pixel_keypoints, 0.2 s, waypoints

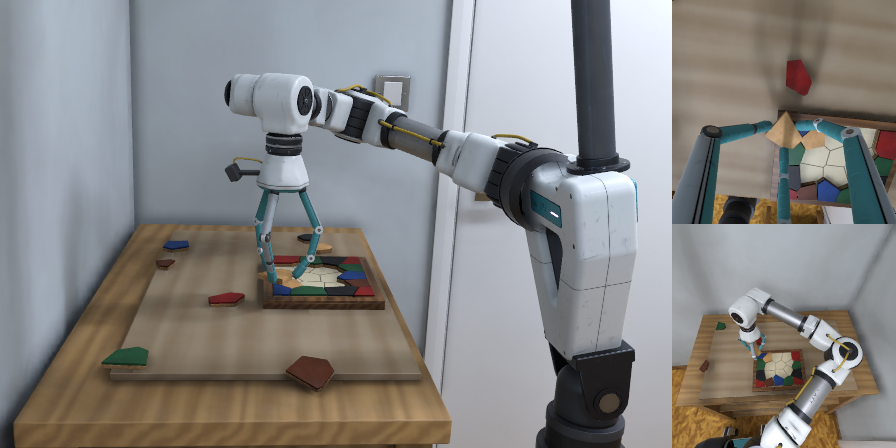R -96 81 1265, -5 97 24, 32 -22 92, 41, tips 0 -27 199, 23 13 199, -24 13 199. Base. Camera 476, 4 -97 -25

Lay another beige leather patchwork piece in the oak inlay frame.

R473462529471568533471556523t500503500i494497498m505498499 B500500500
